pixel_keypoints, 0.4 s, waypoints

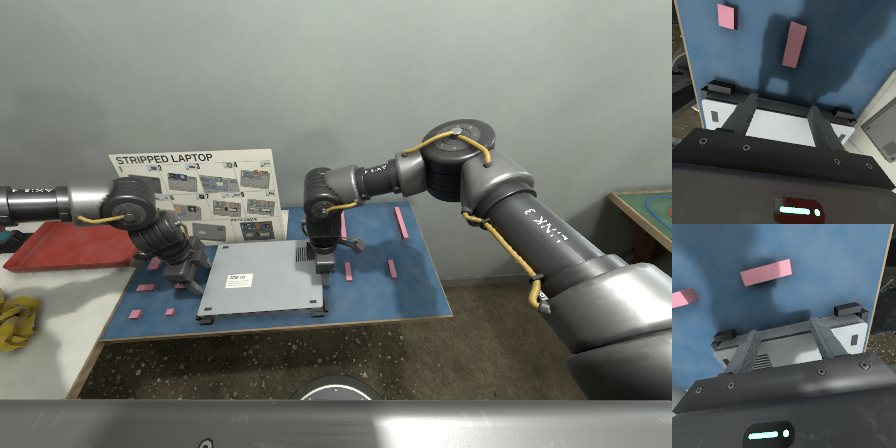R -32 128 668, -2 65 76, 7 76 -64, 70. L -371 148 653, 3 63 77, -7 -77 63, 70. Base. Head 0 50. Camera 640, 0 -64 -77

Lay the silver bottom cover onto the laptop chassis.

R485528491485546489486584498 L346539498375554494367594502 E500500
